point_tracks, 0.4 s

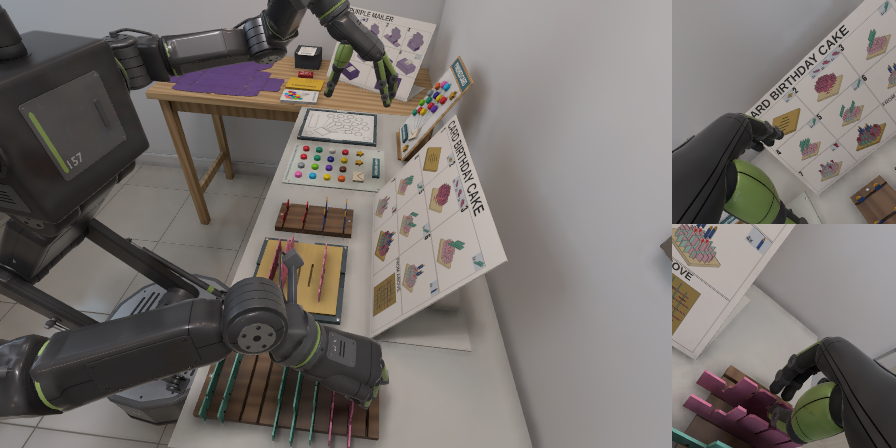R 28 231 492, 6 72 69, 99 2 -11, 10, tips 15 35 124, 24 59 125, 7 59 125, -10 41 66, -22 39 60. L 43 -252 640, -5 71 70, -97 -19 12, 96, tips 15 12 123, 21 -106 124, 4 -106 125, -13 -107 122, -28 -104 102. Base. Camera 591, 5 -71 -70
0: (352.0, 338.9, 0.408)
1: (343.9, 375.7, 0.493)
2: (363.6, 377.1, 0.490)
3: (0.015, 0.035, 0.124)
4: (0.024, 0.059, 0.125)
5: (0.007, 0.059, 0.125)
6: (-0.010, 0.041, 0.066)
7: (-0.022, 0.039, 0.060)
10: (363.7, 25.2, 0.556)
11: (328.2, 90.5, 0.648)
12: (386.3, 98.9, 0.633)
13: (0.015, 0.012, 0.123)
14: (0.021, -0.106, 0.124)
15: (0.004, -0.106, 0.125)
16: (-0.013, -0.107, 0.122)
17: (-0.028, -0.104, 0.102)
base: (0.000, 0.000, 0.000)

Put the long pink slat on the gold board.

0: (351.9, 340.1, 0.411)
1: (346.6, 376.7, 0.496)
2: (360.8, 377.8, 0.493)
3: (0.015, 0.039, 0.124)
4: (0.024, 0.054, 0.125)
5: (0.006, 0.054, 0.125)
6: (-0.010, 0.041, 0.065)
7: (-0.021, 0.039, 0.060)
10: (363.7, 25.2, 0.556)
11: (328.2, 90.5, 0.647)
12: (386.3, 98.9, 0.633)
